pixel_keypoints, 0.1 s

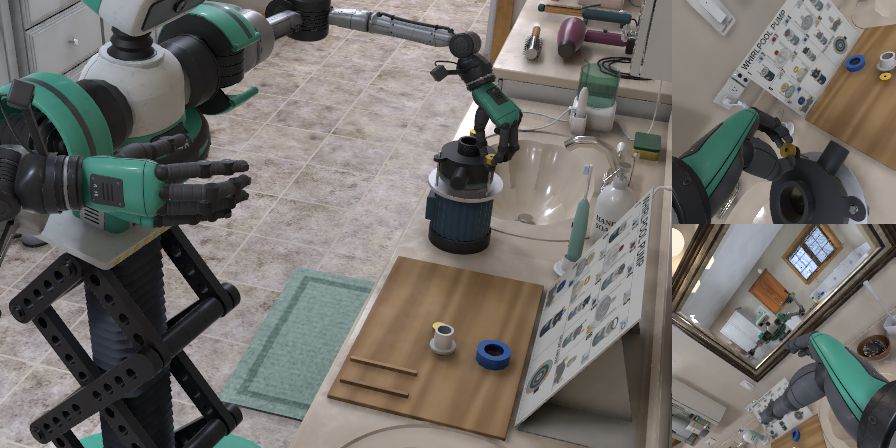R -145 -76 1077, 74 -29 61, 67 35 -65, 96, tips 15 -12 123, 21 106 124, 4 106 125, -13 107 122, -28 104 102. L 307 -137 1902, -5 85 52, -72 -39 58, 17, tips 15 -31 124, 24 -62 125, 6 -63 126, -10 -41 57, -22 -41 52. Base. Camera 1077, 4 -86 -51

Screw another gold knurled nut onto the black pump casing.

R277439500 L661313501651392500656400501t503480493i498510496m500511496r500499499l500499499 B500500500
